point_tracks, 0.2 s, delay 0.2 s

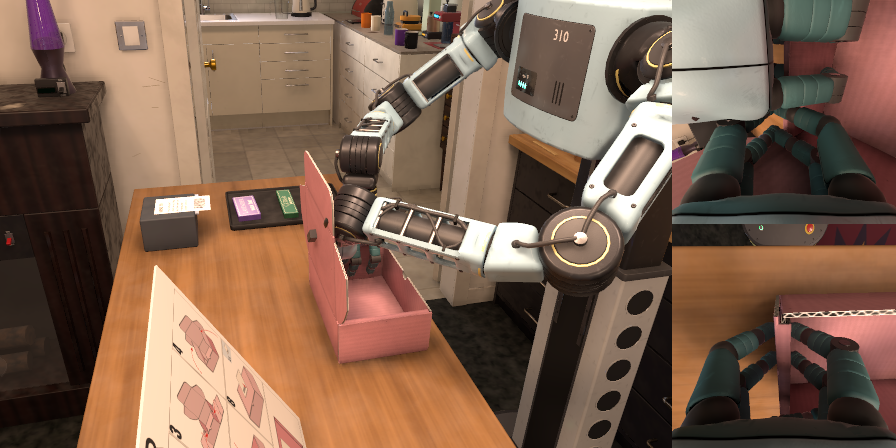R 44 81 1037, 0 92 40, 23 39 -89, 9, tips 18 -14 130, 19 11 129, -19 12 129, -19 -13 130. L -17 43 999, -19 26 95, 15 96 -23, 0, tips 18 -5 125, 19 -11 133, -19 -11 133, -19 -5 125. Base. Camera 570, 1 -89 -45
0: (359.2, 207.1, 0.989)
1: (356.1, 262.0, 1.050)
2: (360.2, 269.0, 1.024)
3: (0.018, -0.014, 0.130)
4: (0.019, 0.011, 0.129)
5: (-0.019, 0.012, 0.129)
6: (-0.019, -0.013, 0.130)
10: (338.2, 230.4, 0.886)
11: (326.5, 251.7, 0.997)
12: (325.0, 241.1, 1.002)
13: (0.018, -0.005, 0.125)
14: (0.019, -0.011, 0.133)
15: (-0.019, -0.011, 0.133)
16: (-0.019, -0.005, 0.125)
base: (0.000, 0.000, 0.000)

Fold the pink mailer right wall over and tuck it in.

0: (358.2, 207.9, 0.989)
1: (355.4, 262.9, 1.049)
2: (359.2, 269.5, 1.025)
3: (0.018, -0.013, 0.130)
4: (0.019, 0.010, 0.129)
6: (-0.019, -0.010, 0.129)
10: (338.2, 217.8, 0.874)
11: (326.5, 241.2, 0.985)
12: (324.9, 230.6, 0.990)
13: (0.018, -0.018, 0.116)
14: (0.019, 0.033, 0.100)
15: (-0.019, 0.033, 0.100)
16: (-0.019, -0.028, 0.106)
